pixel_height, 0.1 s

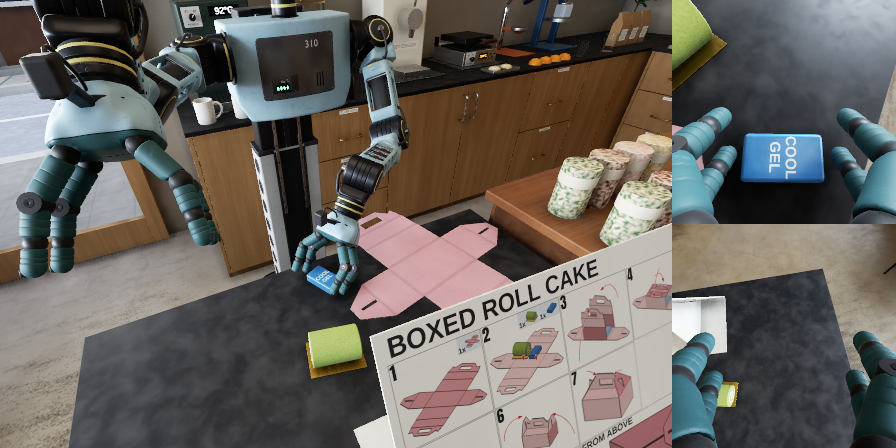R -185 183 234, 16 80 -58, -97 0 -26, 110, tips 19 -63 131, 19 63 131, -19 63 131, -19 -64 131. L -51 495 505, -42 76 -50, -77 0 64, 84, tips 19 50 131, 19 -50 131, -19 -50 131, -19 50 131. Base. Camera 522, -2 59 81, 100 4 0

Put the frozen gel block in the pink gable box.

R183251305499501500493t500504500i500496500m500496500r500504500 L319276027500500500483t500493500i500507500m500507500r500493500
